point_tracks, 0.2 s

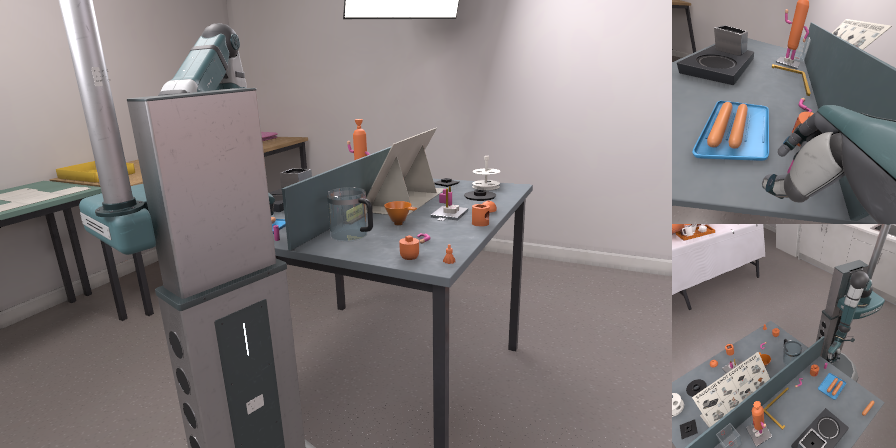R -252 -16 1580, -23 77 60, 76 -25 60, 17, tips 15 24 124, 16 70 125, 6 44 74. Base. Camera 536, -7 -95 -31
0: (263.1, 188.4, 1.508)
1: (253.1, 219.4, 1.569)
2: (262.9, 216.6, 1.591)
3: (0.015, 0.024, 0.124)
4: (0.016, 0.070, 0.125)
5: (0.006, 0.044, 0.074)
base: (0.000, 0.000, 0.000)

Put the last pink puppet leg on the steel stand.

0: (275.4, 186.1, 1.501)
1: (266.0, 216.9, 1.566)
2: (276.0, 214.4, 1.586)
4: (0.015, 0.069, 0.125)
